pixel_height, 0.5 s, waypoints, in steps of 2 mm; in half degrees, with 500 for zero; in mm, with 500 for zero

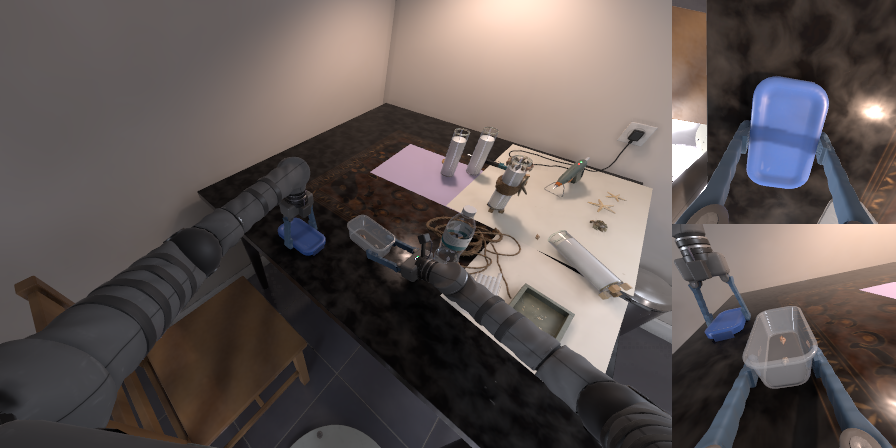R 145 647 538, -63 31 72, 75 0 66, 77. L -119 647 594, 0 100 0, 67 1 74, 97. Camera 1429, 0 71 71, 100 0 0

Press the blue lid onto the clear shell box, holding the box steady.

R375253391500499500490 L303221422500500500490
